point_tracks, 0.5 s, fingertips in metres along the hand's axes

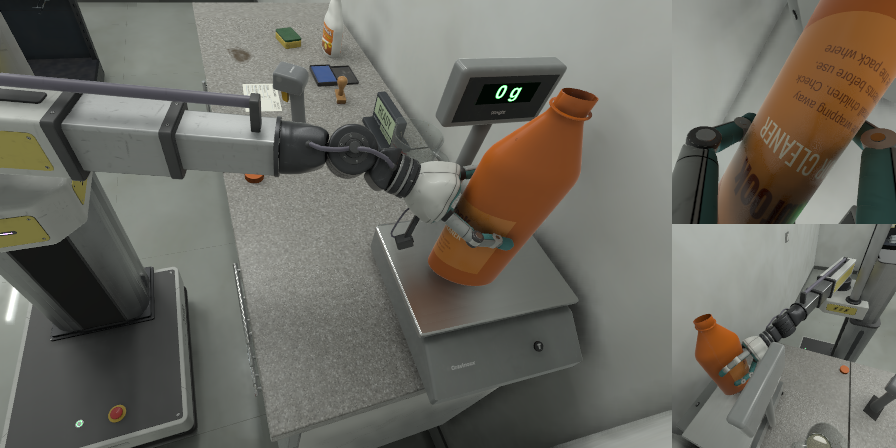R 245 -4 559, 91 39 10, 23 -71 66, 85, tips 0 -40 149, 46 34 146, -45 31 146. Camera 660, 12 -63 -77
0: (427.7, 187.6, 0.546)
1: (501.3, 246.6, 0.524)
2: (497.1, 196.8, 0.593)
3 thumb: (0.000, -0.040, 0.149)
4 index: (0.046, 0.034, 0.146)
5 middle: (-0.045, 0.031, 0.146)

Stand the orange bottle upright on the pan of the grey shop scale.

0: (429.0, 187.4, 0.546)
1: (501.8, 242.8, 0.529)
2: (498.6, 199.7, 0.588)
3 thumb: (0.000, -0.015, 0.141)
4 index: (0.038, 0.018, 0.146)
5 middle: (-0.035, 0.011, 0.144)
